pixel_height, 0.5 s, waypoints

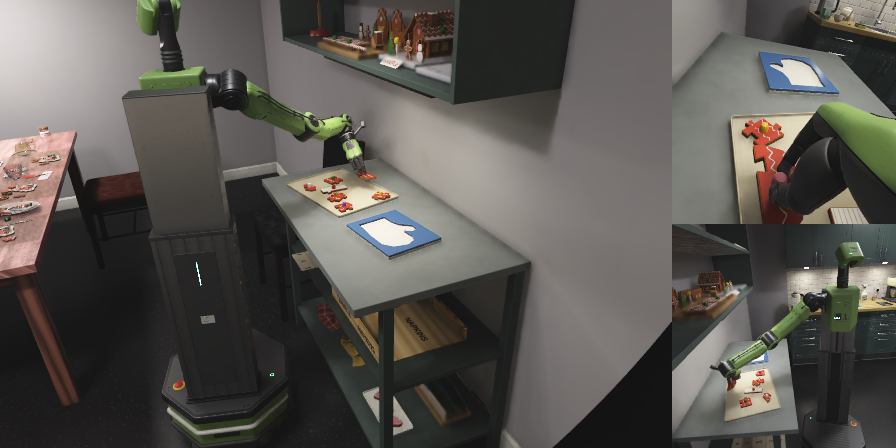R 84 758 1970, 36 93 -3, 1 -4 -100, 4, tips 15 33 124, 15 61 125, 6 44 70, -10 41 62. Base. Camera 835, -2 45 89, 100 5 0

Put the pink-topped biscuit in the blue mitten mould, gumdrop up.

R363143194500500500497t500503500i500497499m500500500r500500501 B500500500
